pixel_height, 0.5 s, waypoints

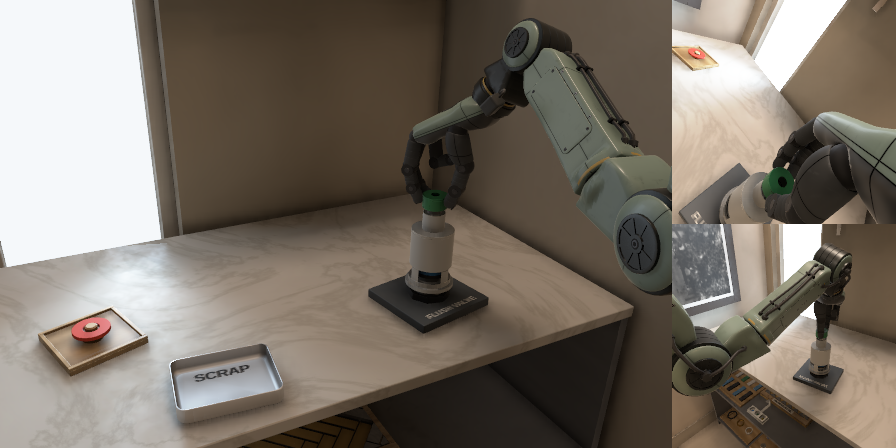R 160 351 897, 0 100 0, -78 0 62, 30, tips 20 30 148, 32 80 150, 8 79 149, -14 50 70. Base. Camera 550, 0 41 91, 100 -1 0

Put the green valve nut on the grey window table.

R429178224500501500485t503535488i496482494m499483494r500501498 B500500500
